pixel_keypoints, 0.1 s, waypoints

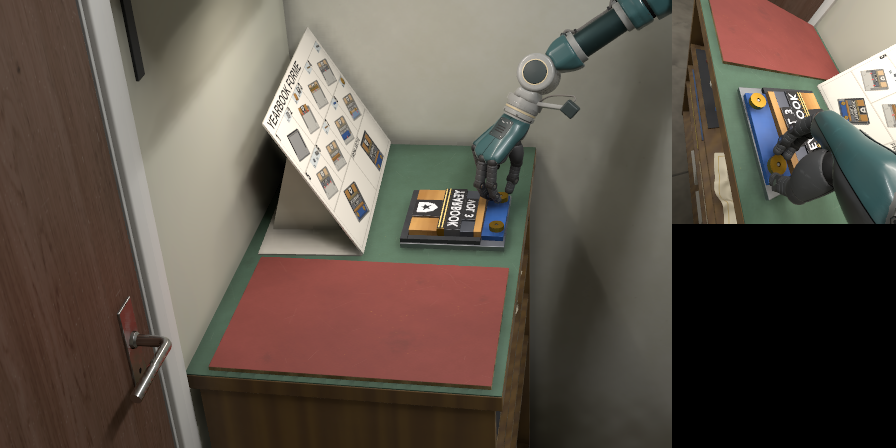R 303 -60 2052, 10 84 54, -83 37 -43, 22, tips 14 28 124, 24 64 125, 8 66 126, -10 40 60, -22 40 55. Base. Camera 1096, -9 -85 -52

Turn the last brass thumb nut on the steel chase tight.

R662362499669439503657458496t500496500i500504500m500503500r500500502l500500500 B501500500
